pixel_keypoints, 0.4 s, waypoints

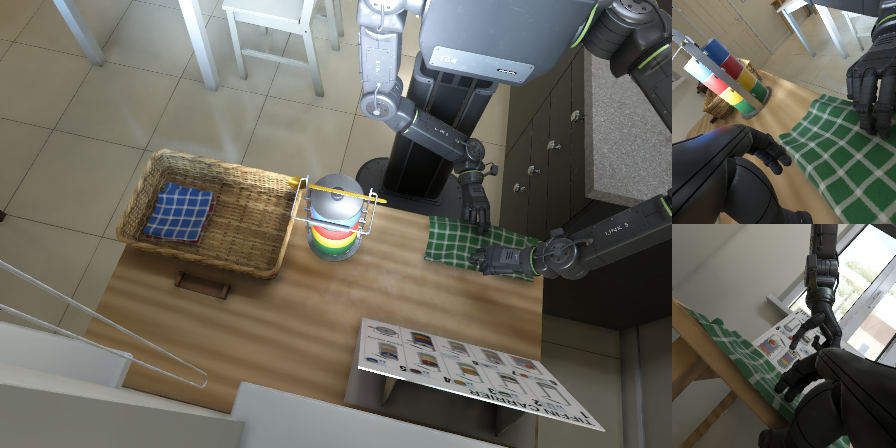R 375 10 1197, 1 92 39, 7 39 -92, 36, tips 12 15 104, 20 64 106, 5 64 105, -8 34 56, -18 33 51. L 362 97 1072, -7 41 91, 93 35 -9, 45, tips 13 -10 104, 20 -68 105, 5 -68 105, -8 -34 55, -18 -32 50. Base. Camera 1069, 4 -42 -91

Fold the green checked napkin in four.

R646438499638497494643507504t500506500i500493500m500494500r500500499l501500499 L671532500665568500636551500t500500500i500500500m500501500r500500500l500500500
